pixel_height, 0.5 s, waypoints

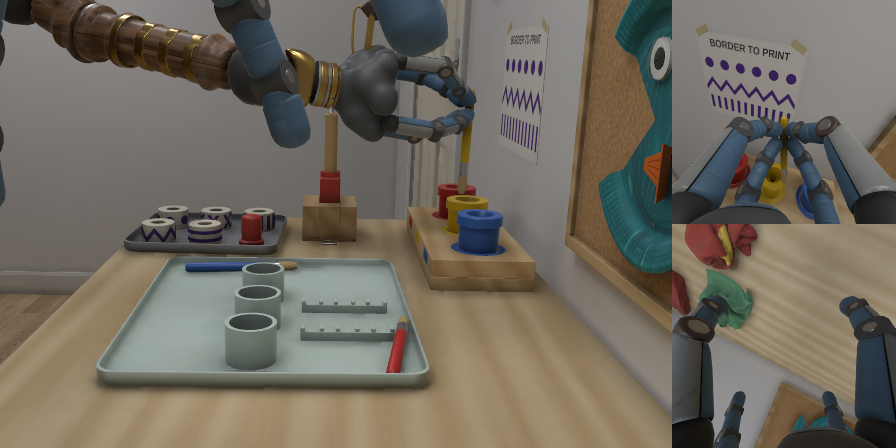R -71 26 297, 28 93 -24, 41 11 90, 195, tips 0 -110 179, 109 0 179, 0 109 179, -109 0 179. L 174 78 1020, 96 15 22, 25 -80 -55, 13, tips 0 16 177, 16 0 177, 0 -17 177, -17 1 177. Base. Camera 296, 1 24 97, 100 -2 0

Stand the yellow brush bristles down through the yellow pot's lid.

R158106270t500500500i500500500m500500500r500500500 L465106218520502487487t500497499i497504498m498501499r502499499 B500500500
